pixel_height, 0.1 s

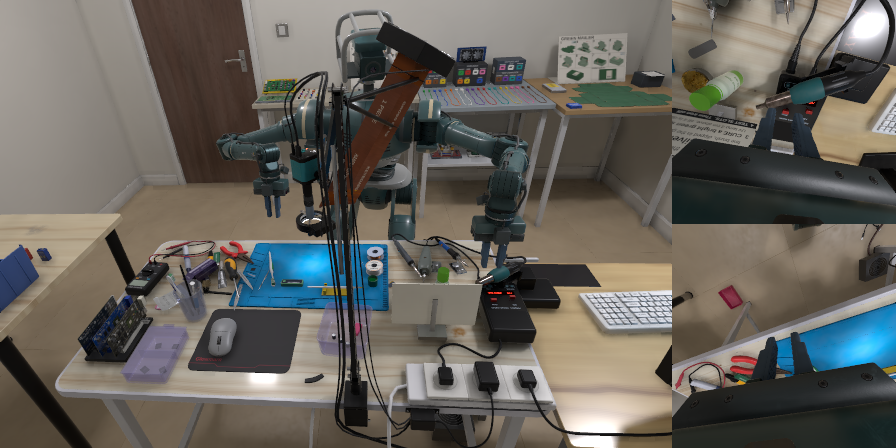R -256 682 1139, -3 98 -18, 97 -1 -23, 20. L 350 626 756, -2 100 -8, 100 1 -9, 24. Base. Camera 771, -3 54 84, 100 6 0

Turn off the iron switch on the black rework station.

L492265140 B500500500
